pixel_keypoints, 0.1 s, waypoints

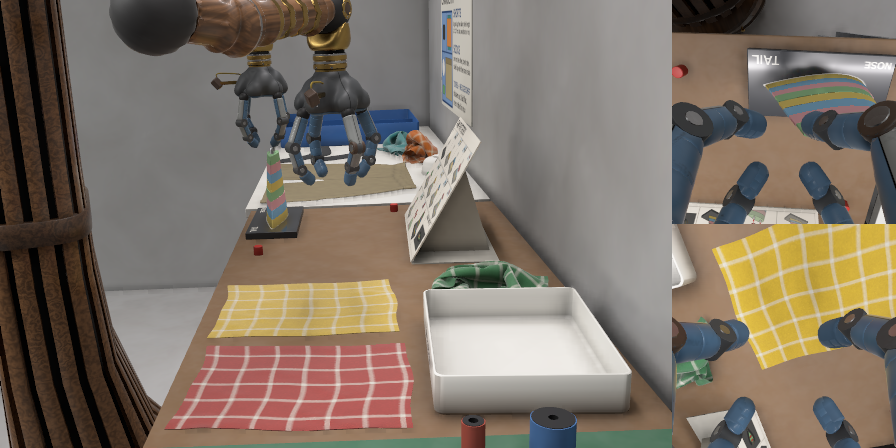R -1 -95 1386, 5 97 25, -47 -20 86, 85, tips 0 -52 179, 51 0 179, 0 52 179, -52 0 179. L -179 -214 1930, 5 97 26, -72 -14 67, 48, tips 0 34 179, 34 0 179, 0 -34 179, -34 0 179. Base. Camera 522, -4 -97 -26

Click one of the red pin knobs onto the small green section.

R495321500511426502485415498t500500500i500500500m500500500r500501500 L423303489417374491436377487t500500499i500500500m500500500r500500500
